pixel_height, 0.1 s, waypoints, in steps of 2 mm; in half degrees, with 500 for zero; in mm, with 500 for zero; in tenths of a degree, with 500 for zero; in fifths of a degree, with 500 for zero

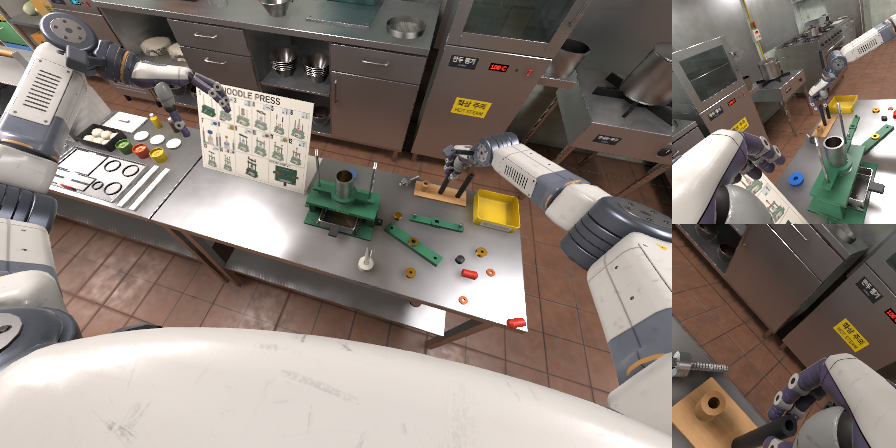R 375 624 584, 0 100 0, 3 0 100, 11, tips 15 32 124, 24 59 125, 6 57 126, -10 40 66, -22 39 59. L -290 359 500, 39 90 -21, -84 26 -47, 90, tips 15 6 124, 20 -99 125, 4 -99 125, -12 -99 121, -28 -99 105. Base. Head 9 58. Camera 1502, 0 85 53, 100 0 0

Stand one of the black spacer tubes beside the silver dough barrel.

R450173439500499500489t500508498i500498499m500497499r500500497l501500497 L204117572500499501501t500500500i500499500m500501500l500501500 B500500500 E500500
